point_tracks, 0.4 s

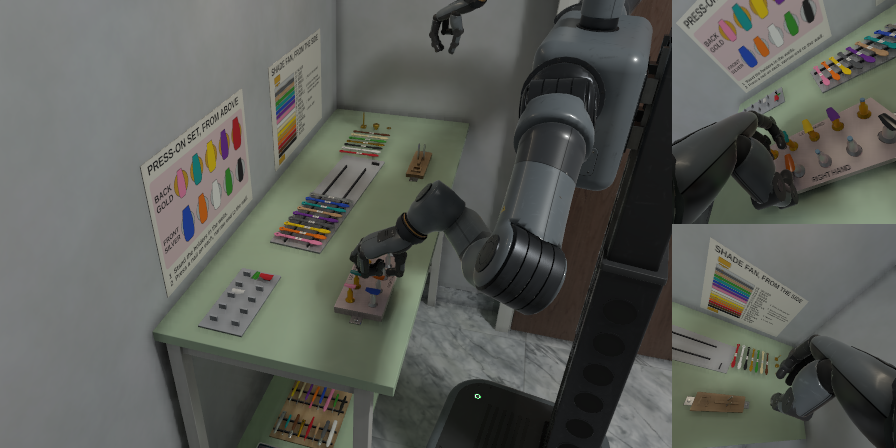R 296 -479 1553, 1 84 54, -75 -35 56, 22, tips 17 28 124, 25 66 125, 6 66 124, -13 40 66. L 86 105 1187, 1 81 59, 99 6 -10, 17, tips 17 -23 108, 26 -69 109, 6 -44 74, -13 -40 66. Base. Camera 790, 0 -84 -54
0: (448.7, -0.6, 1.488)
1: (451.0, 47.5, 1.541)
2: (437.8, 44.7, 1.565)
3: (0.017, 0.028, 0.124)
4: (0.025, 0.066, 0.125)
5: (0.006, 0.066, 0.124)
6: (-0.013, 0.040, 0.066)
10: (378.6, 227.1, 1.117)
11: (385.7, 274.4, 1.185)
12: (367.7, 273.3, 1.189)
13: (0.017, -0.023, 0.108)
14: (0.026, -0.069, 0.109)
15: (0.006, -0.044, 0.074)
16: (-0.013, -0.040, 0.066)
base: (0.000, 0.000, 0.000)

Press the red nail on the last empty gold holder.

3: (0.017, 0.027, 0.124)
10: (357.9, 212.1, 1.113)
11: (366.2, 260.8, 1.181)
12: (348.2, 259.6, 1.185)
14: (0.027, -0.069, 0.109)
